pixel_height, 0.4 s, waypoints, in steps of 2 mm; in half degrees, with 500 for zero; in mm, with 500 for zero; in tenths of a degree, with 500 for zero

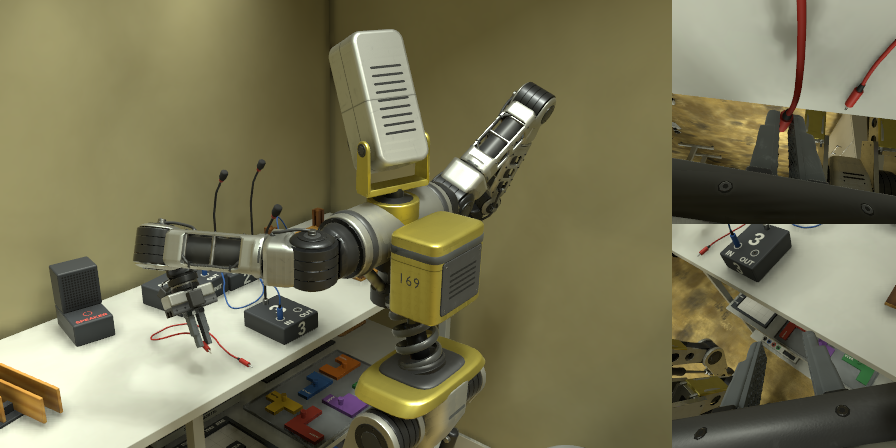R 217 703 1673, -78 62 -6, -8 0 100, 35. L -302 803 1376, 33 85 -40, 77 0 64, 10. Base. Camera 1688, 0 35 94, 100 0 0

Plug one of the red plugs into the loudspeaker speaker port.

R419247492 L168286500535492530490 B500500500
